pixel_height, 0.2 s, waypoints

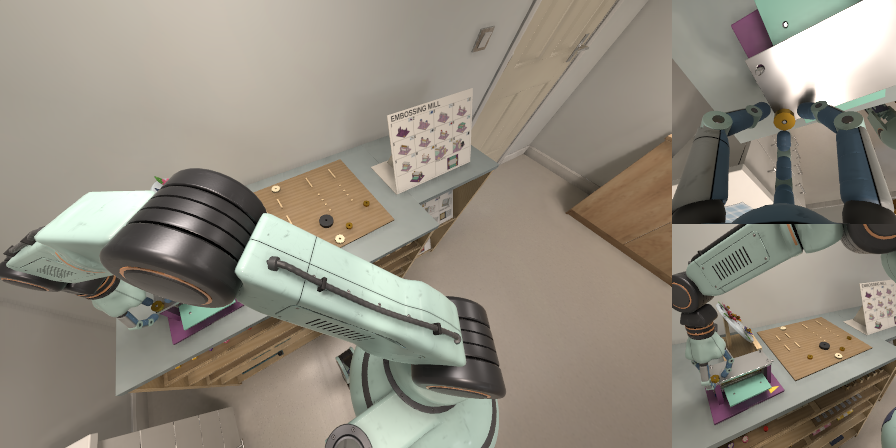R -444 568 149, 0 100 0, 93 0 -36, 36, tips 0 -26 147, 23 13 146, -22 12 146. Base. Camera 691, 0 82 57, 100 0 0

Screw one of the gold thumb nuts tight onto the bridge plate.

R155305122500499500501t500501500i501499501m500500500
